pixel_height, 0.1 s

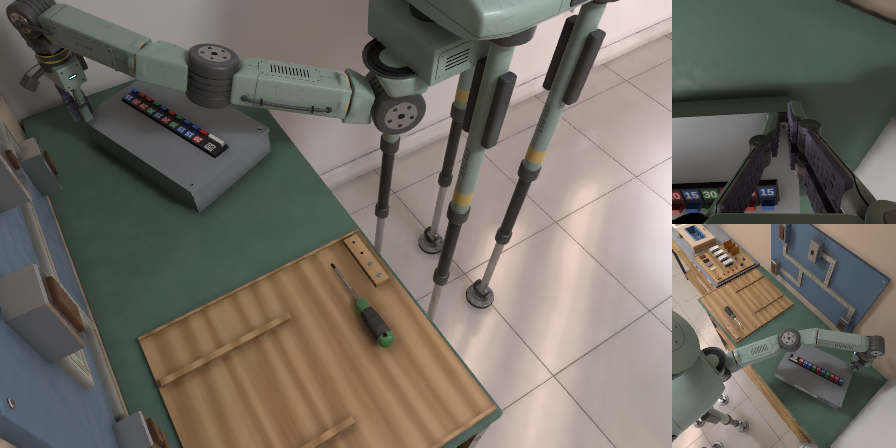R -575 828 938, 0 100 0, -75 0 66, 7. Base. Camera 923, -1 80 60, 100 1 0

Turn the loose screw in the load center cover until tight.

R082111095500559500493
